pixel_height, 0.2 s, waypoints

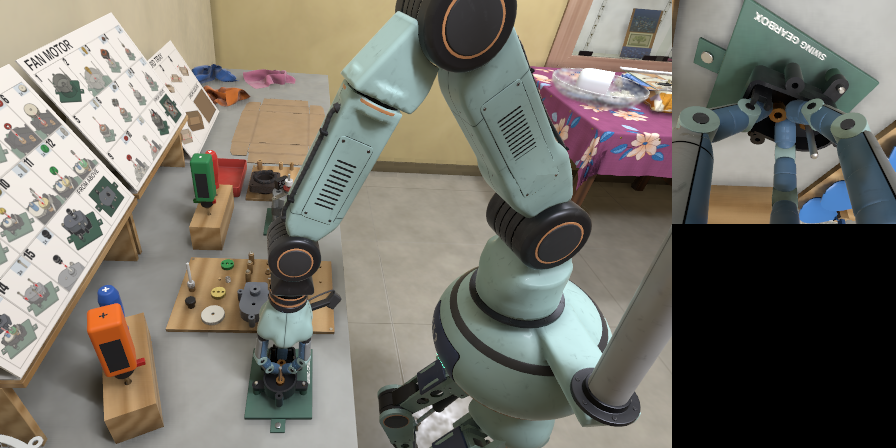R -47 632 432, -6 100 -7, 4 -7 -100, 10, tips 0 -19 147, 8 5 147, -9 6 147. Base. Camera 671, 5 60 80, 100 -8 0

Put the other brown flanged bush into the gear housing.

R281362040501500499503t500498500i501500500m497499500 B501500500
